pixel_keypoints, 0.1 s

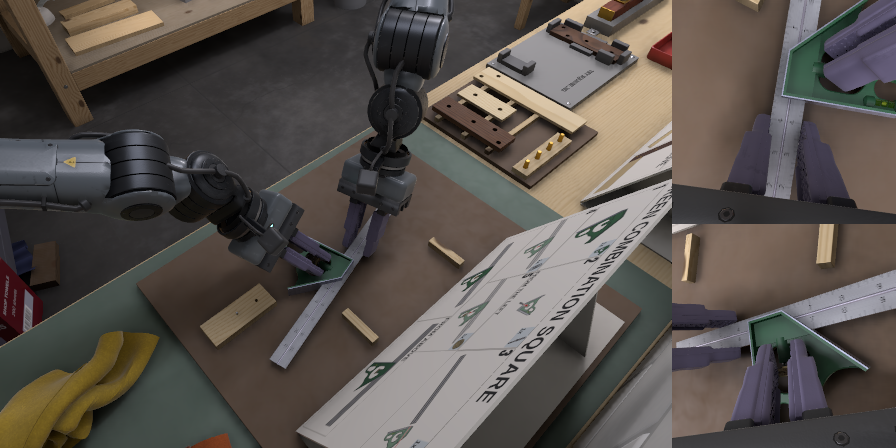R -29 53 710, 65 47 60, -47 87 -17, 13. L 37 26 739, -21 85 47, -86 -40 33, 25. Base. Camera 622, -1 -63 -78

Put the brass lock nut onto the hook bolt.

R415500500481546499474565503 L543416502517520496527528507
